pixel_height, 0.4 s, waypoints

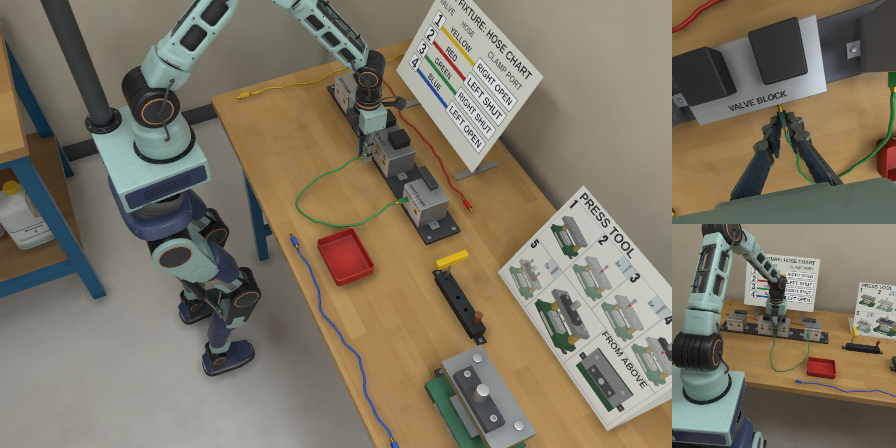R 86 1251 1123, 0 100 0, 41 0 -91, 13. Camera 1319, 1 81 58, 100 -1 0

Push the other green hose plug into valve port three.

R366151068500499500487
